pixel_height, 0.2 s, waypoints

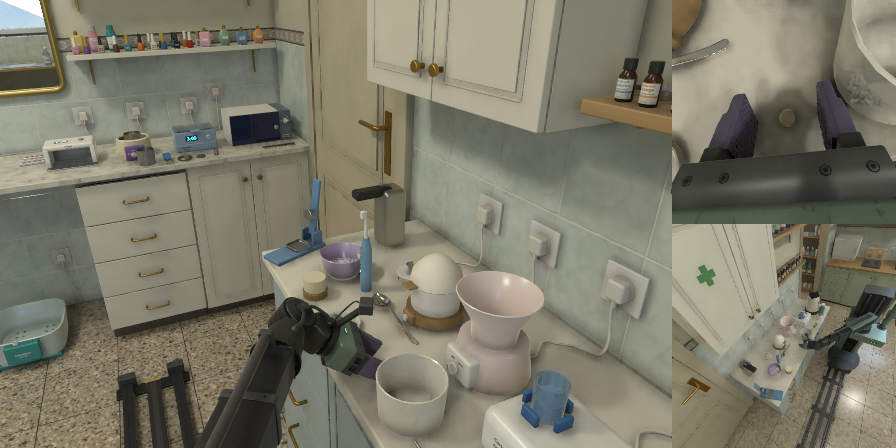R 58 622 741, 81 57 12, 15 1 -99, 56. Base. Camera 652, -1 42 91, 100 3 0

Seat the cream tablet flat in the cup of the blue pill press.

R375358030500500501500
